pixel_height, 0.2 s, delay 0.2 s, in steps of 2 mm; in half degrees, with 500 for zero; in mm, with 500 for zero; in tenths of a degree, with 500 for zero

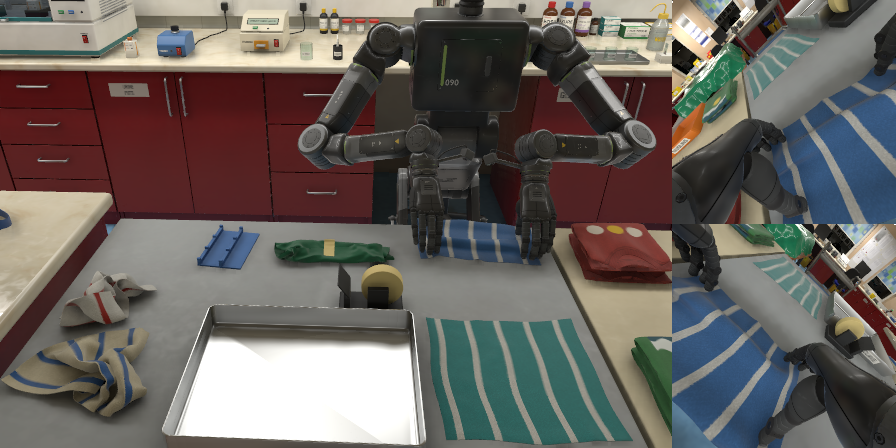R 221 706 1147, 0 100 0, 2 0 -100, 96, tips 15 -14 122, 21 103 125, 4 109 125, -13 103 122, -28 101 104. L 430 706 1114, 0 100 -1, 10 1 100, 87, tips 16 6 123, 21 -93 125, 4 -98 124, -13 -93 122, -28 -93 107. Base. Camera 1520, 0 51 86, 100 0 0

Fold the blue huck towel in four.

R429237405501500500500t500502501i500502499m501500501r500503500l500502499 L523244405501500500499t499496502i500496499m500498501r500497500l500497499 B500500500
